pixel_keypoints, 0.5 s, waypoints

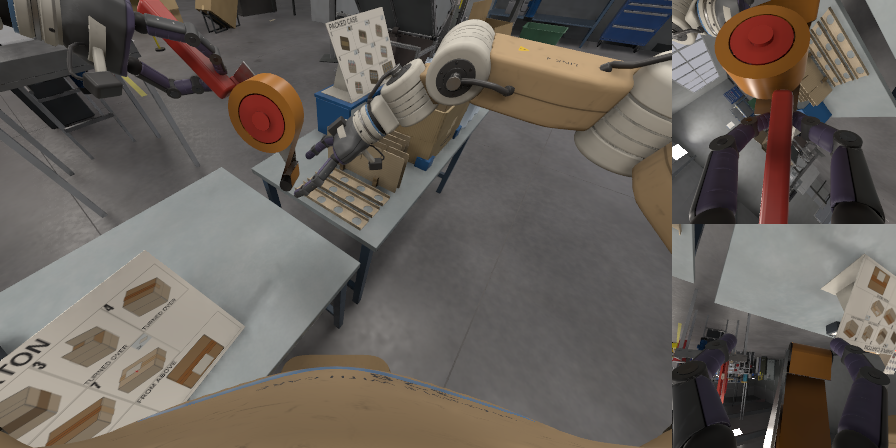R -63 -110 470, -74 35 58, -10 79 -61, 104, tips 0 -60 146, 0 60 146. L -189 -225 342, 64 -8 77, -69 38 61, 15, tips 0 14 145, 0 -17 146. Base. Head 0 52. Camera 636, 0 -61 -79

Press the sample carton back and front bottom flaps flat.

R512372501473393505463454497i500500500 L261211501372287487377270512t500473485i500543471 B395566609 E499500
